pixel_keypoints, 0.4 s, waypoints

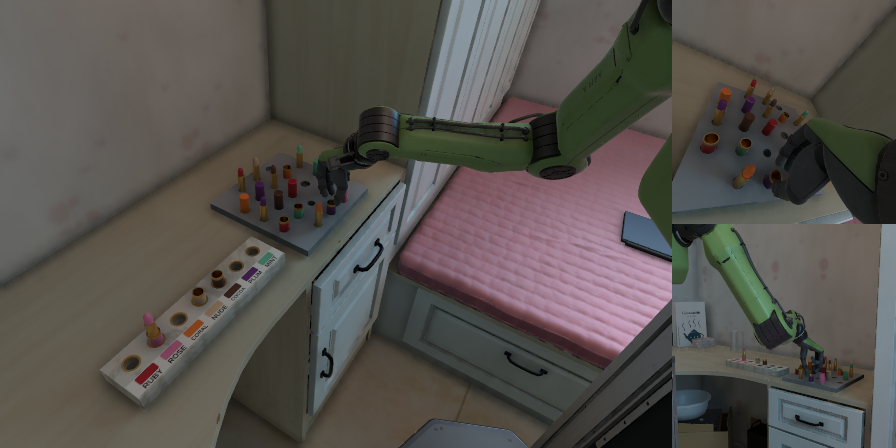R -7 -60 873, -6 74 67, -49 -60 63, 19, tips 15 29 124, 24 63 125, 7 64 125, -10 40 66. Camera 601, 6 -74 -67

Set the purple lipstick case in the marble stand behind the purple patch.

R498393516499473517491460511t500500500i500499500m500495500r500500500
